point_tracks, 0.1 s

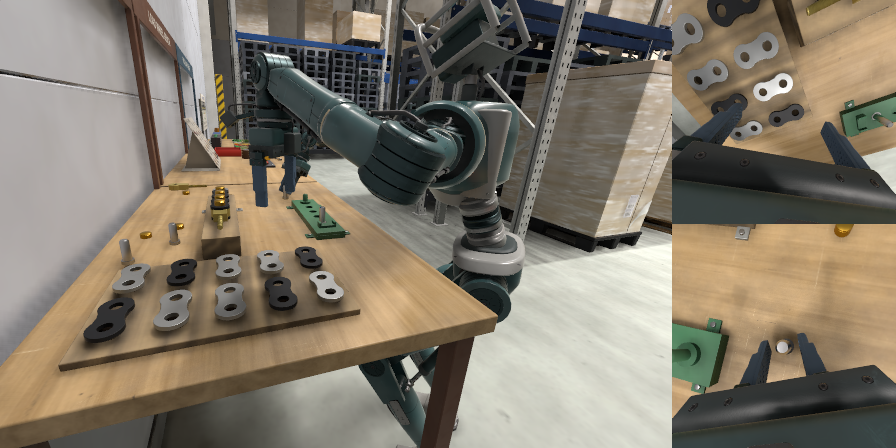R -191 -130 1159, -41 91 -3, -68 -28 68, 38. L -114 -62 594, -3 94 34, 28 -32 90, 110. Base. Camera 307, 4 -94 -33
0: (297.6, 160.3, 1.163)
1: (289.2, 190.5, 1.140)
2: (280.4, 187.4, 1.179)
10: (274.1, 126.9, 0.553)
11: (290.1, 184.5, 0.653)
12: (259.4, 199.7, 0.535)
base: (0.000, 0.000, 0.000)

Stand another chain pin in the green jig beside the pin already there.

0: (297.6, 160.1, 1.163)
1: (286.2, 189.2, 1.152)
2: (283.2, 188.1, 1.166)
